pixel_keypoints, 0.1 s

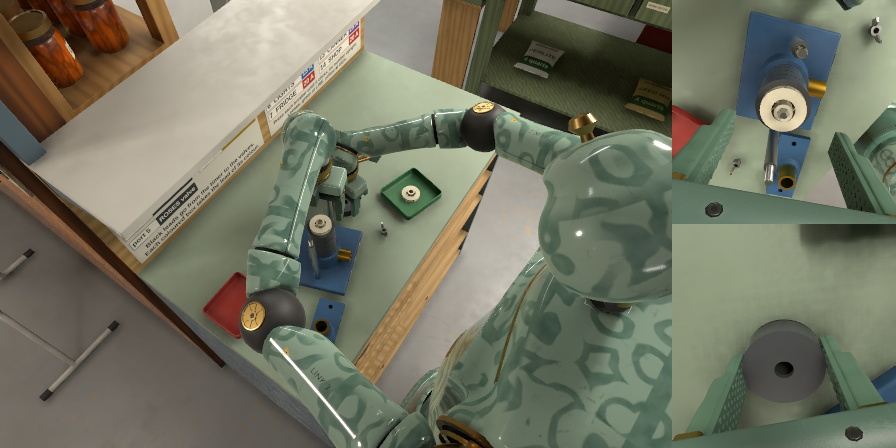R 24 -51 1122, 5 53 85, 70 59 -41, 57. L -34 -29 883, 5 52 85, 96 21 -18, 76. Base. Camera 942, -5 -52 -85

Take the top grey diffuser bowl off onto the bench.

R507425501499457499518480502 L476425510502486510463474507 B500500500
